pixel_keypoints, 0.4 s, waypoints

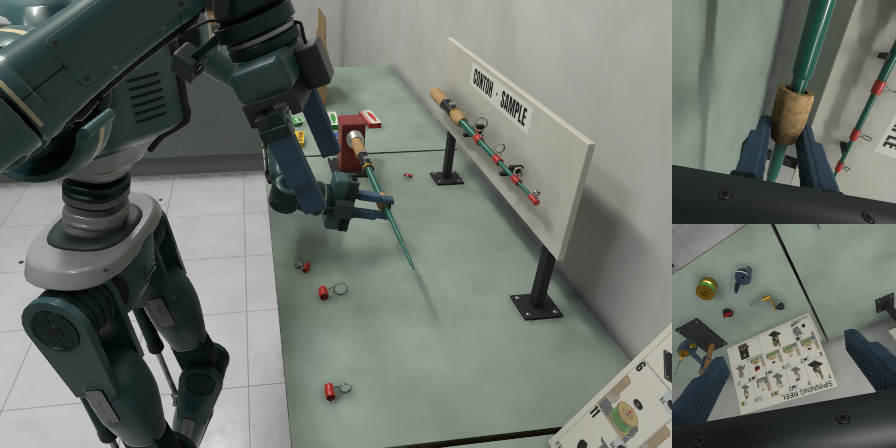R -15 -53 543, 37 82 44, 11 -51 85, 110. L 102 -34 1167, 96 12 24, 22 -86 -47, 25. Base. Camera 1505, 2 -85 -52

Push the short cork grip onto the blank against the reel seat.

R431239500 L487436558541441562538453552
